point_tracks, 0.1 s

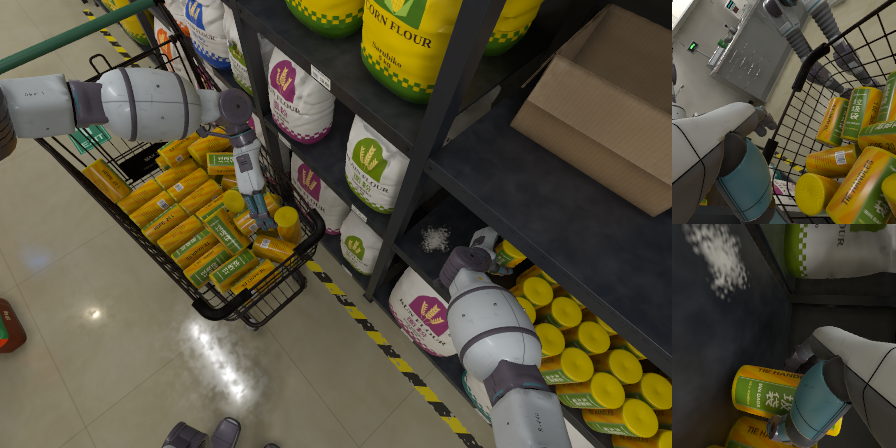R 467 91 957, 80 37 47, 14 -88 46, 50, tips 21 21 153, 30 93 155, 6 90 154. L -189 -72 954, 27 41 87, -16 -87 46, 119, tips 21 36 139, 30 -151 139, 5 -151 140. Base. Camera 1675, 2 -46 -89
0: (478.0, 240.9, 0.901)
1: (505.6, 267.9, 0.941)
2: (503.3, 244.5, 0.973)
3: (0.021, 0.021, 0.153)
4: (0.030, 0.093, 0.155)
5: (0.006, 0.090, 0.154)
10: (244.4, 173.5, 0.849)
11: (264.6, 176.2, 0.986)
12: (267.9, 218.7, 0.922)
13: (0.021, 0.036, 0.139)
14: (0.030, -0.151, 0.139)
15: (0.005, -0.151, 0.140)
base: (0.000, 0.000, 0.000)

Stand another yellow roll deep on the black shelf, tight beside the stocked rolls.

0: (478.9, 241.2, 0.901)
1: (506.3, 265.4, 0.945)
2: (504.4, 247.0, 0.970)
3: (0.023, 0.045, 0.148)
4: (0.029, 0.078, 0.152)
5: (0.006, 0.082, 0.152)
10: (244.1, 173.8, 0.850)
11: (264.0, 176.3, 0.987)
12: (267.7, 218.9, 0.923)
13: (0.021, 0.035, 0.140)
14: (0.030, -0.149, 0.141)
15: (0.005, -0.150, 0.141)
